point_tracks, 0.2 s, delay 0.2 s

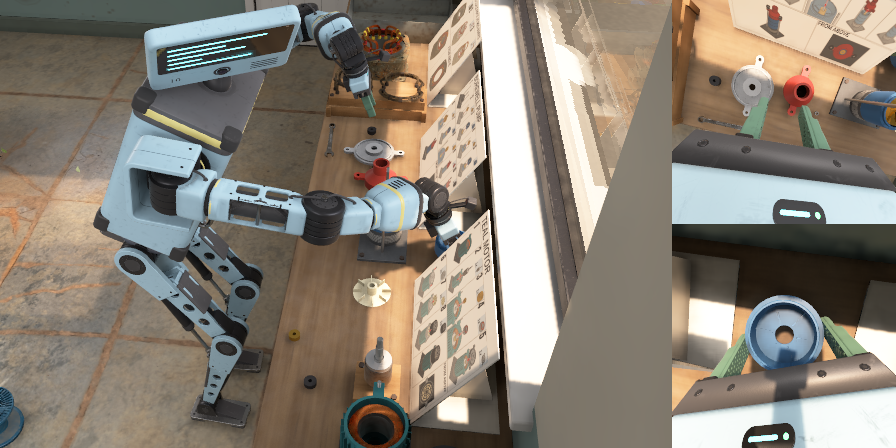R 309 51 1868, 39 59 71, 27 66 -70, 96. L 100 -330 2004, 34 69 64, -2 69 -73, 43. Base. Camera 1360, 0 -73 -68
0: (439.1, 215.3, 1.783)
1: (443.9, 227.6, 1.909)
2: (460.8, 257.7, 1.828)
10: (356.4, 71.2, 1.928)
11: (370.3, 112.6, 1.981)
12: (370.1, 100.0, 2.027)
base: (0.000, 0.000, 0.000)

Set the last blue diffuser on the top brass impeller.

0: (427.9, 186.7, 1.729)
1: (429.8, 201.2, 1.854)
2: (451.1, 226.8, 1.785)
10: (356.1, 71.0, 1.928)
11: (370.1, 112.4, 1.981)
12: (369.8, 99.8, 2.027)
